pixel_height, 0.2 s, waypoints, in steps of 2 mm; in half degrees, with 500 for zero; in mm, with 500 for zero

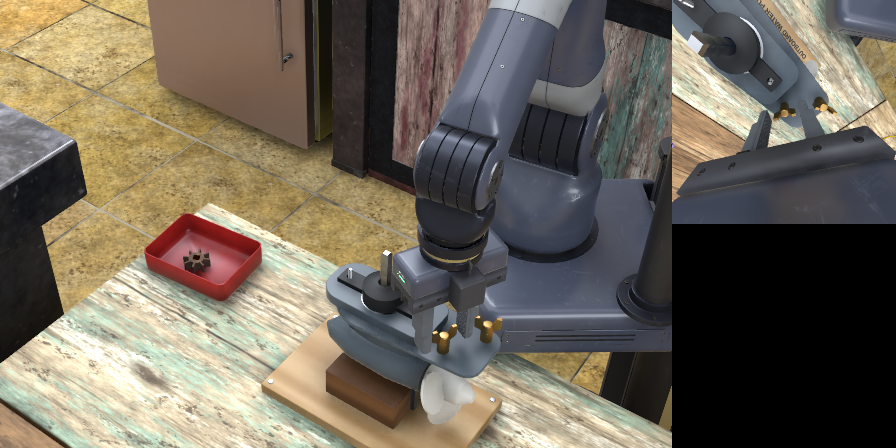R 115 793 743, 1 100 1, 90 -1 44, 41. Camera 1790, 0 65 76, 100 0 0

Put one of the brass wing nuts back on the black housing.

R443331499500500500460
